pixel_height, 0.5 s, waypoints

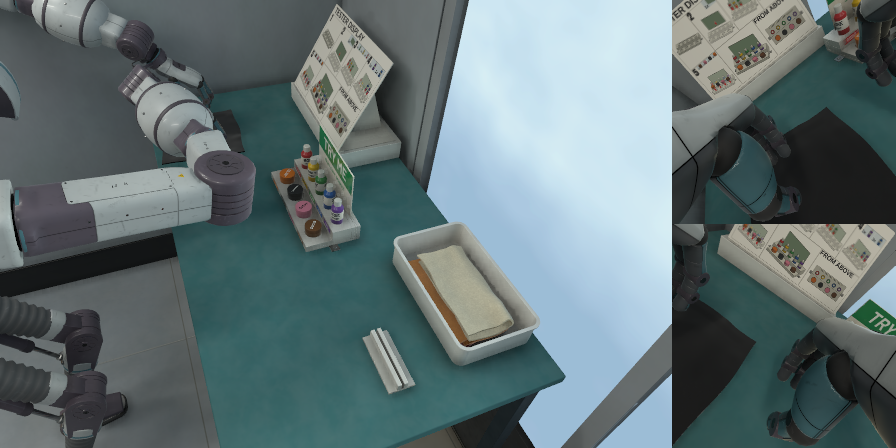R -351 867 1168, 0 100 0, 92 0 39, 44, tips 21 26 153, 30 90 155, 6 90 155. L -415 865 1356, 0 100 0, -97 0 -23, 43, tips 21 -27 153, 30 -90 154, 6 -90 155. Base. Camera 968, 3 70 71, 100 -4 0

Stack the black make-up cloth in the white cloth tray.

R200146101500500500501t500500500i500500500m500499500 L191109104500500500501t500500500 B500512500
